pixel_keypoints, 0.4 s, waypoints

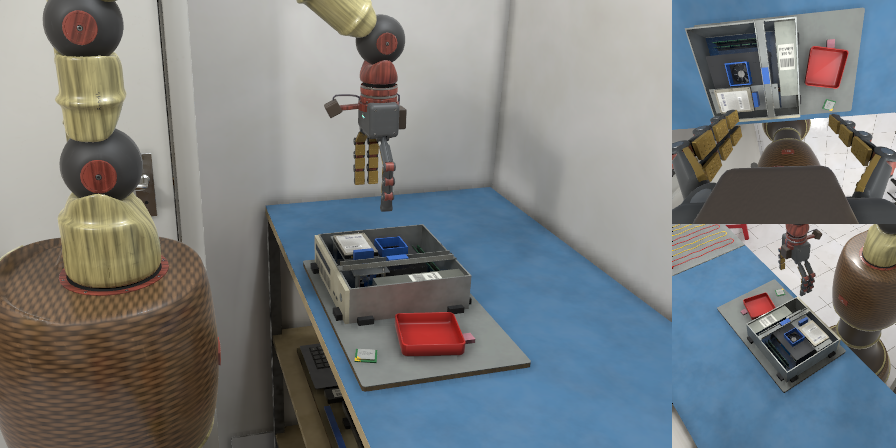R 72 -49 1271, -1 92 38, 20 38 -90, 132. Camera 686, 1 -92 -39

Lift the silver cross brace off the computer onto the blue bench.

R547359511536440496553471525
